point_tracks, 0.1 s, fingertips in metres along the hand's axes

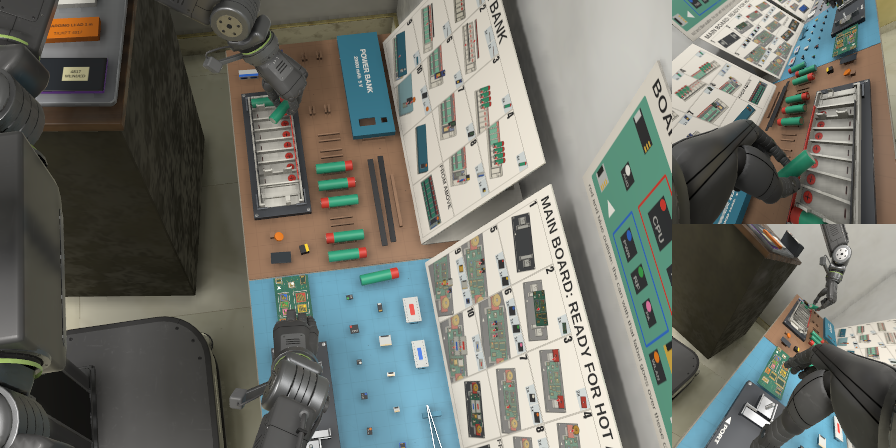R -73 197 1228, -1 40 92, -7 -91 40, 81, tips 13 -10 103, 18 89 104, 3 90 105, -11 90 102, -24 88 86. L -91 -205 1422, -2 38 92, -82 -53 20, 7, tips 13 -25 104, 13 -51 105, 6 -38 53, -9 -35 47, -18 -35 43. Base. Camera 2140, 1 -40 -92
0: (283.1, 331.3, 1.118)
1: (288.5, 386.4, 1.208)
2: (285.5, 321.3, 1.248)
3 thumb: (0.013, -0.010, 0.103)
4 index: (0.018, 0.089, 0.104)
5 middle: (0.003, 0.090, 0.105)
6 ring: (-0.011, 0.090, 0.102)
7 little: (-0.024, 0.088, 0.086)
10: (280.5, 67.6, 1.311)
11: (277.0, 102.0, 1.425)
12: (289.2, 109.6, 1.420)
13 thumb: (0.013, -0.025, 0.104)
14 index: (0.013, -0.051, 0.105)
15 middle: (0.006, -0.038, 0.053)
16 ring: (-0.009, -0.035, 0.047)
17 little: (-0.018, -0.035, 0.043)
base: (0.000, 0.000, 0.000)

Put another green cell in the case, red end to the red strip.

0: (283.1, 331.3, 1.118)
1: (288.5, 386.5, 1.208)
2: (285.5, 321.3, 1.248)
10: (271.6, 61.2, 1.314)
11: (273.0, 96.9, 1.427)
12: (278.4, 105.4, 1.420)
13 thumb: (0.014, -0.041, 0.100)
14 index: (0.015, -0.037, 0.100)
16 ring: (-0.009, -0.036, 0.047)
base: (0.000, 0.000, -0.001)
